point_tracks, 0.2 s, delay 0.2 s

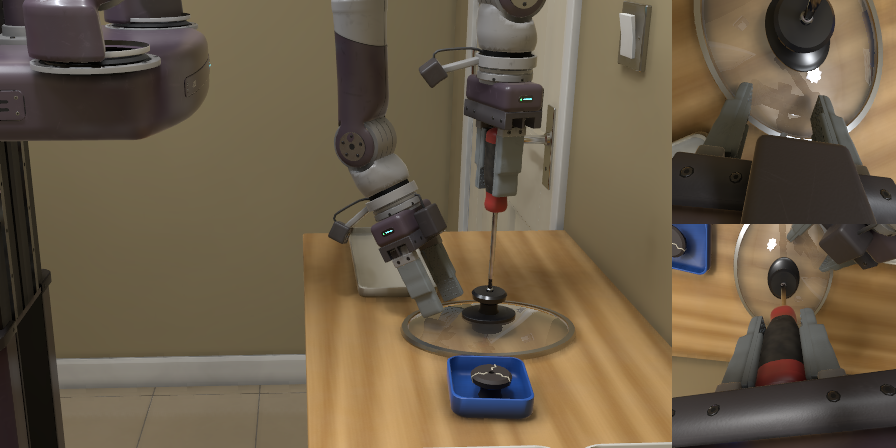R 192 -50 1076, -2 95 30, -36 -29 89, 30. L 135 95 1158, 43 90 2, -49 25 -84, 56. Base. Camera 476, 0 -95 -31
0: (503.2, 80.5, 1.039)
1: (506.2, 186.2, 1.053)
2: (484.6, 175.7, 1.098)
10: (399.2, 212.7, 1.156)
11: (427.6, 306.3, 1.126)
12: (450.8, 287.5, 1.190)
base: (0.000, 0.000, 0.000)

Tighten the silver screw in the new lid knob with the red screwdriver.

0: (484.7, 53.0, 1.030)
1: (484.0, 156.7, 1.059)
2: (470.2, 153.7, 1.072)
10: (385.2, 182.4, 1.149)
11: (427.1, 268.7, 1.109)
12: (451.2, 250.7, 1.171)
